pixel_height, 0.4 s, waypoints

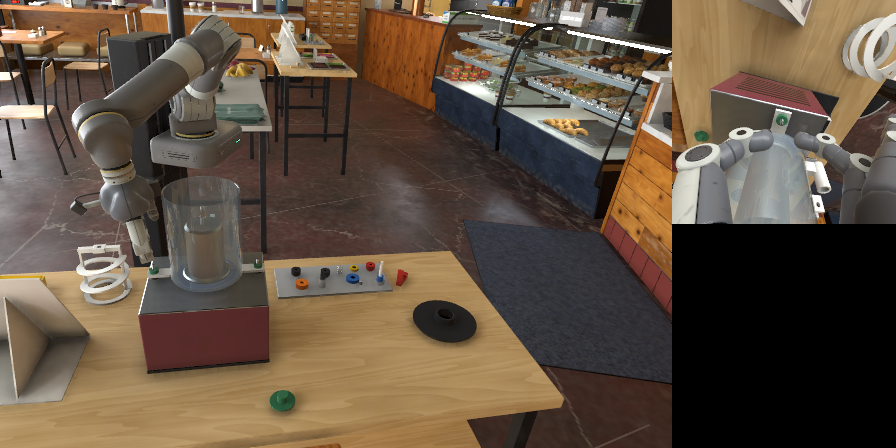R -373 557 889, 14 99 8, -40 -2 92, 24, tips 0 -25 158, 30 125 157, 0 22 161, -30 124 157. Base. Camera 787, 3 47 88, 100 -6 0

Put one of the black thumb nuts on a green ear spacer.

R148238258499499500499t500500500i500500501m500500500r500500501 B500500500
